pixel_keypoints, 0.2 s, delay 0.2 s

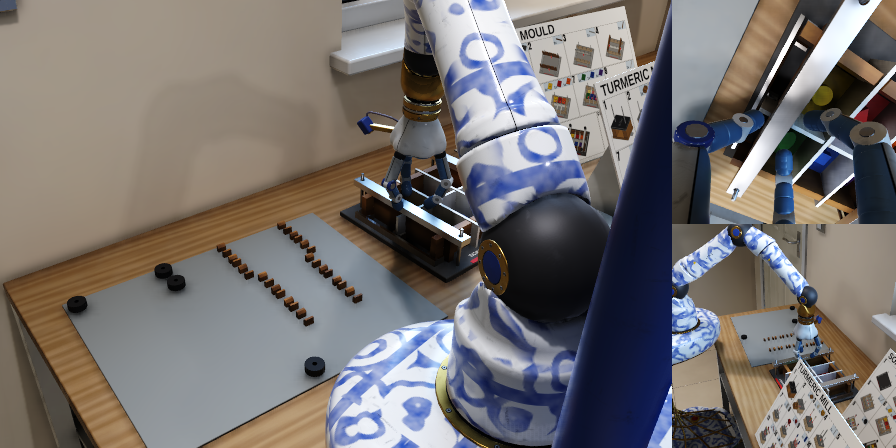R 128 -45 1142, -4 85 52, 77 -30 56, 42, tips 0 -30 146, 25 15 146, -25 14 146. Base. Camera 662, 1 -84 -54

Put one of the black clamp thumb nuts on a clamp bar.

R540346465523456468548441465t500505499i497497499m505497499 B500500500
